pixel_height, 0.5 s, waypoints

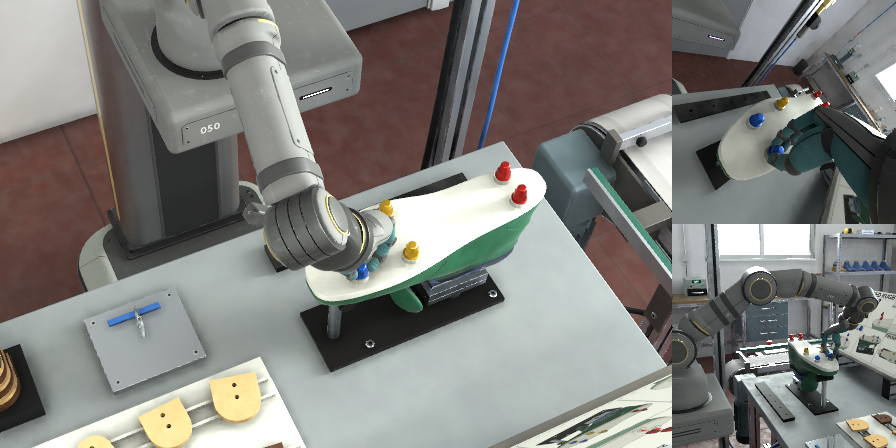R 78 1032 684, 0 100 0, 70 0 71, 9, tips 13 27 104, 20 47 105, 6 50 105. Base. Camera 1223, 4 81 58, 100 -5 0

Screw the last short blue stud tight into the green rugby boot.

R361264192499631501491t501511496i499495498m499494497 B500500500
